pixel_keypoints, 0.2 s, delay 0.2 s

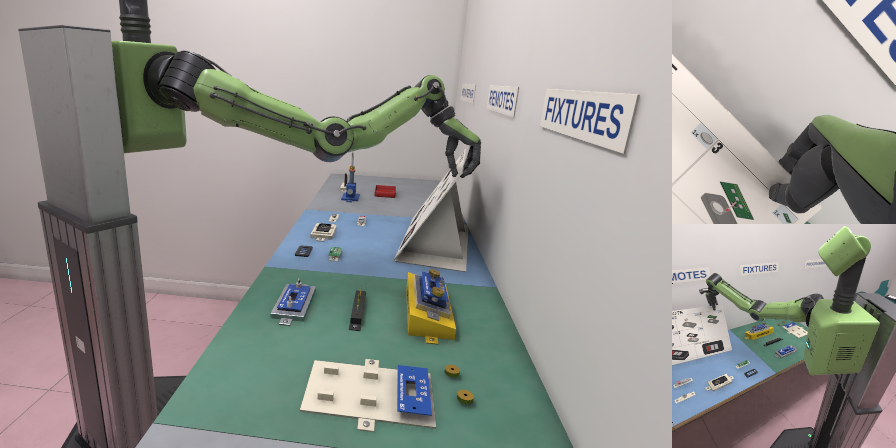R 324 -134 1156, -6 98 18, 99 9 -14, 3, tips 17 34 124, 22 52 126, 4 52 125, -13 50 122. Base. Camera 475, 4 -95 -31

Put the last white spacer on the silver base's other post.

R629352492620423490626423491t495511497i499492497m500501500r501498499 B500500500
